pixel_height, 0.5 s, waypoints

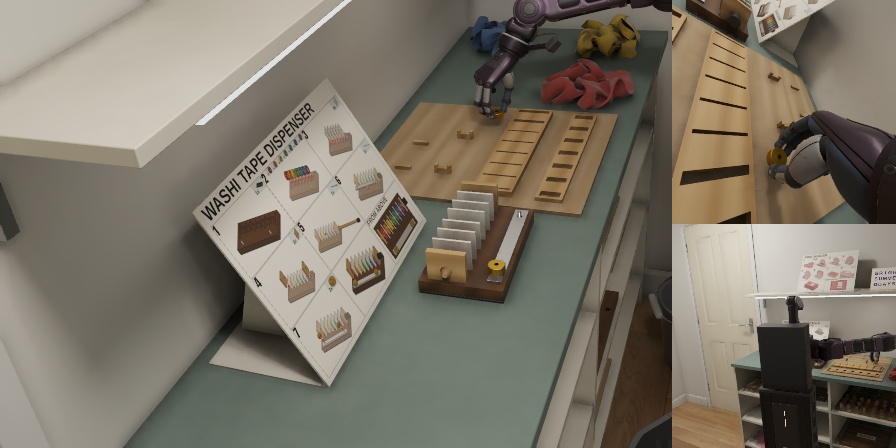R 224 743 1543, 0 100 0, -89 0 -45, 19, tips 13 23 104, 20 55 105, 5 54 105, -8 33 49, -18 34 44. Base. Camera 785, -7 53 85, 99 14 0

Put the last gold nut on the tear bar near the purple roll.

R502128062500498500485t500517495i498492498m500491497r499501498l500501498 B500500500
